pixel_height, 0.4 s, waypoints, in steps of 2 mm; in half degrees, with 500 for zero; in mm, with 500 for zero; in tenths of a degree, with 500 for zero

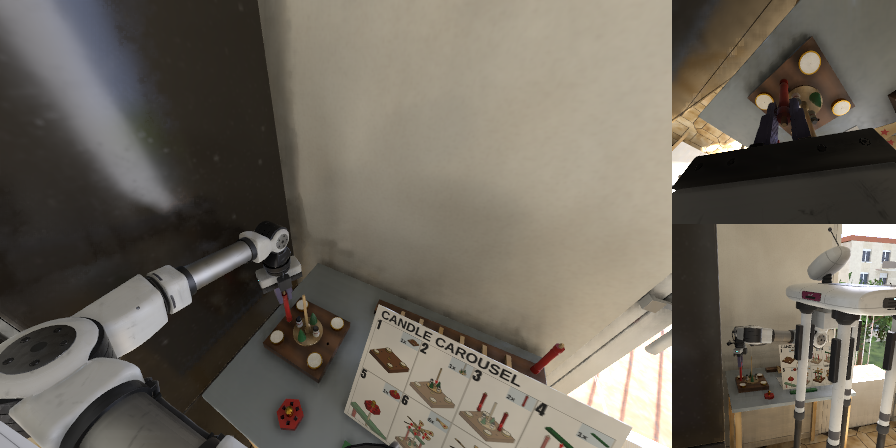R -150 573 434, 1 100 0, 85 -1 53, 17. Base. Camera 1490, 0 58 81, 100 0 0

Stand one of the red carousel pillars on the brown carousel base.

R284298453500500500484 B500500500
